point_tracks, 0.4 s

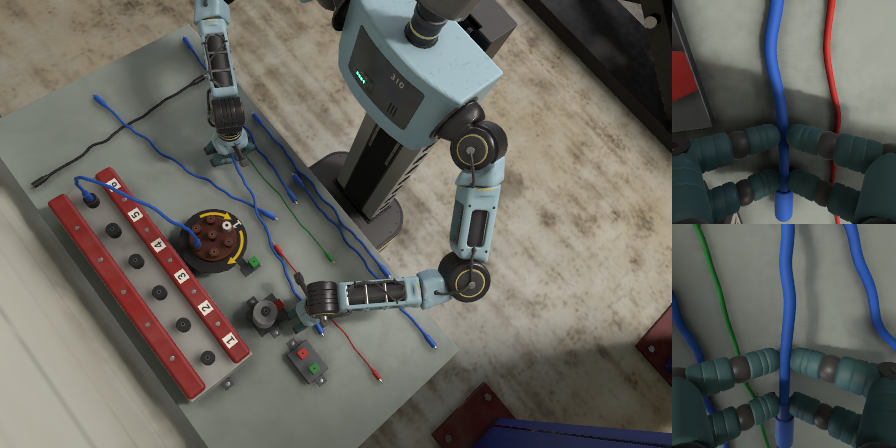R -280 -181 1338, -17 32 93, -86 42 -30, 4, tips 19 -9 109, 19 11 109, -19 10 109, -19 -10 108. L -66 229 1270, -17 32 93, 84 -44 31, 3, tips 19 9 109, 19 -10 109, -19 -10 108, -19 10 109. Base. Camera 1263, 17 -32 -93
0: (228.4, 133.3, 1.226)
1: (233.7, 153.4, 1.341)
2: (225.6, 156.8, 1.334)
3: (0.019, -0.009, 0.109)
4: (0.019, 0.011, 0.109)
5: (-0.019, 0.010, 0.109)
6: (-0.019, -0.010, 0.108)
10: (315.3, 305.9, 1.158)
11: (312.7, 311.3, 1.274)
12: (304.9, 315.8, 1.267)
13: (0.019, 0.009, 0.109)
14: (0.019, -0.010, 0.109)
15: (-0.019, -0.010, 0.108)
16: (-0.019, 0.010, 0.109)
base: (0.000, 0.000, 0.000)

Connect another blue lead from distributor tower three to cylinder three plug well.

0: (228.5, 133.1, 1.226)
1: (233.2, 153.4, 1.341)
2: (226.3, 156.3, 1.335)
3: (0.019, 0.000, 0.102)
4: (0.019, -0.003, 0.099)
5: (-0.019, -0.004, 0.098)
6: (-0.019, 0.003, 0.098)
10: (317.3, 303.4, 1.129)
11: (314.0, 309.6, 1.244)
12: (307.1, 313.6, 1.238)
13: (0.019, 0.005, 0.106)
14: (0.019, -0.003, 0.105)
15: (-0.019, -0.004, 0.104)
16: (-0.019, 0.004, 0.105)
